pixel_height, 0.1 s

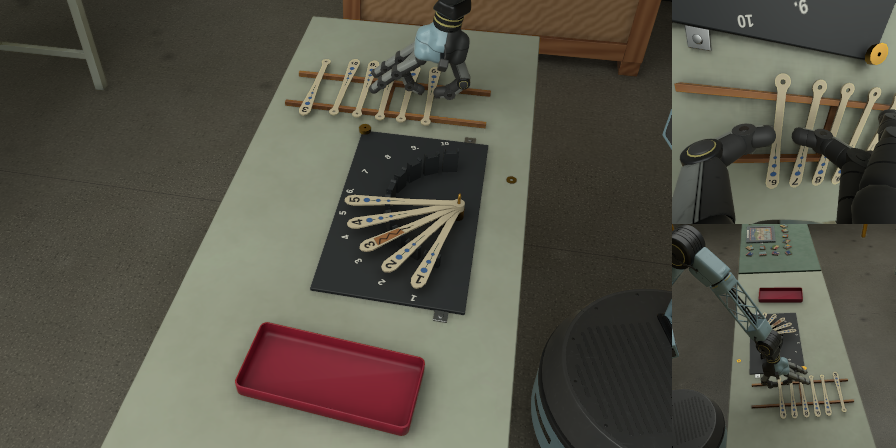R 172 969 1356, -16 99 2, -98 -16 14, 19, tips 0 -22 158, 30 121 160, 0 20 160, -30 122 160. Camera 1008, -2 71 70, 100 4 0

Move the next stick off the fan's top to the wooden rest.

R428092057499482499501t500499500i500504497m500500500r500503498
